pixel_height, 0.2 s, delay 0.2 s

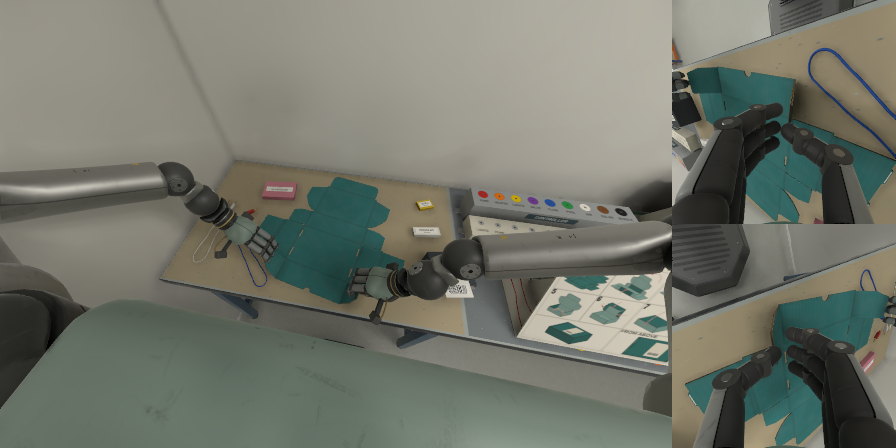R 65 625 202, -49 85 20, -79 -53 32, 5, tips 0 -12 144, 23 11 146, 0 11 147, -23 11 146. L -212 622 314, 51 84 -19, -77 55 32, 0, tips 0 6 141, 23 -11 147, 0 -12 147, -23 -11 147. Base. Head 11 56. Camera 702, 0 83 56, 100 0 0

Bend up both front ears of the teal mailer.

R357287074500500501506t500493503i500500500m500499500r500499500 L267253072499500500524t500526509i500499500m500501500r500500500 B500500500
